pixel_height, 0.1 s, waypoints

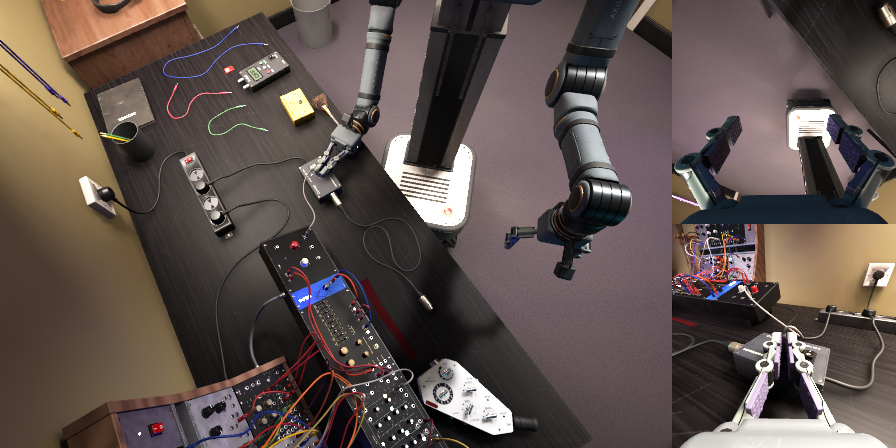R -101 864 538, -56 -3 -83, -83 -1 56, 6. L 373 766 255, 0 100 0, -97 0 25, 106. Camera 920, -7 92 39, 100 7 0

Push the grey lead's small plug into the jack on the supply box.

R321169058502500498494 L534250154
